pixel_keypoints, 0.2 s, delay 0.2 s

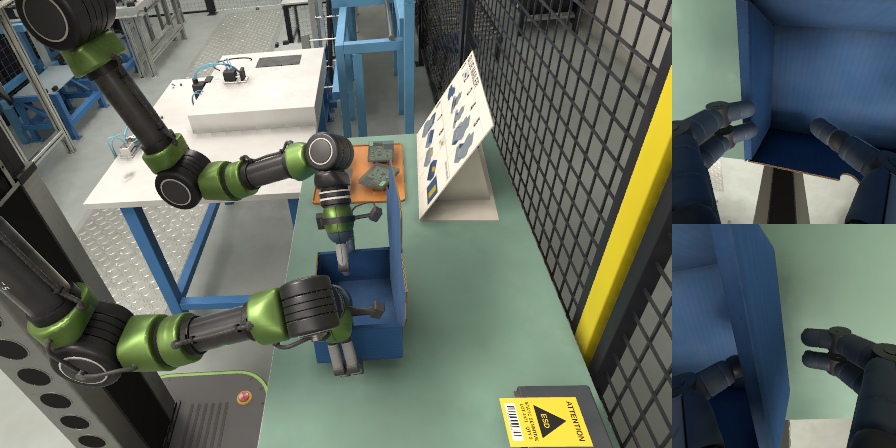R 31 231 855, 30 73 61, -1 64 -76, 30, tips 0 -24 129, 12 23 131, -12 23 131. L 22 78 1002, 15 75 65, 1 66 -75, 50, tips 0 33 134, 12 -35 138, -12 -33 138. Base. Camera 788, -10 -76 -64

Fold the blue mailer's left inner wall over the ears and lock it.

R462662381501703387502744382t500500499i500501500m500500500 L494436546513527526496476561t500526511i500476509m500471509 B500500500
